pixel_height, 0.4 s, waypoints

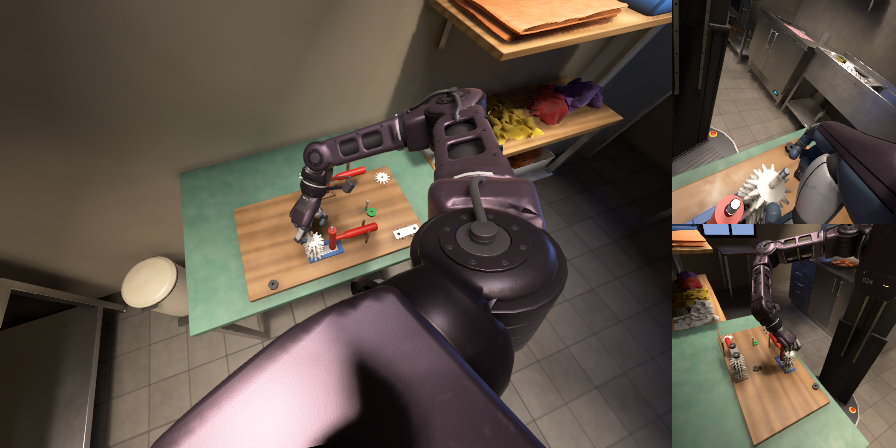R -57 562 275, 16 98 -12, -64 1 -77, 33, tips 13 8 91, 13 70 91, 5 37 62, -9 34 55, -18 33 50. Base. Head -39 62. Camera 712, 0 88 47, 100 0 0

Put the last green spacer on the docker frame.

R333215171500571501499t499500500i500499500m500500500r500500500l500500500 B500500500
